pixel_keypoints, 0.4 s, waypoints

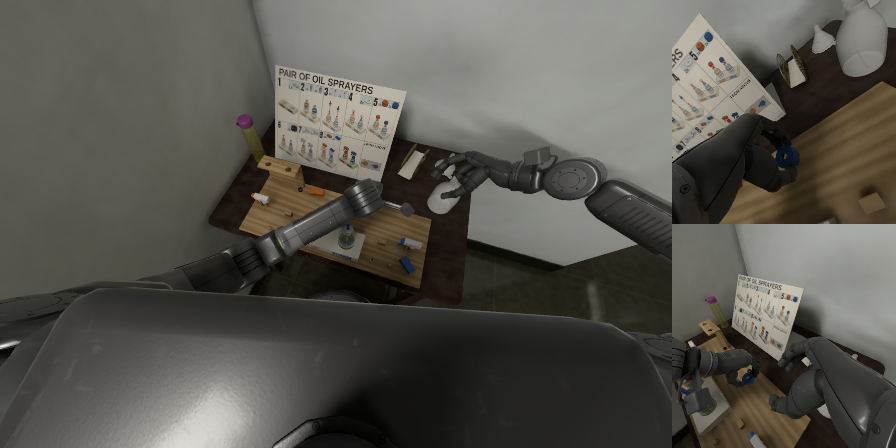R 260 -97 548, -64 40 66, -11 -89 44, 44, tips 15 17 124, 24 76 125, 6 77 125, -10 40 66, -21 39 60. L 108 -56 709, 0 44 90, -31 86 -41, 30, tips 15 -24 124, 24 -68 125, 6 -69 125, -9 -41 58, -21 -41 52. Base. Head 4 64. Camera 1427, 0 -44 -90

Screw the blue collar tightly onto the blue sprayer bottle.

R655405505606466501597427511t500491500i500508500m500508500r500501499l500500500 L539436480531478488534465479t501486497i499506499m500507498r499499499l500500500 B500500500
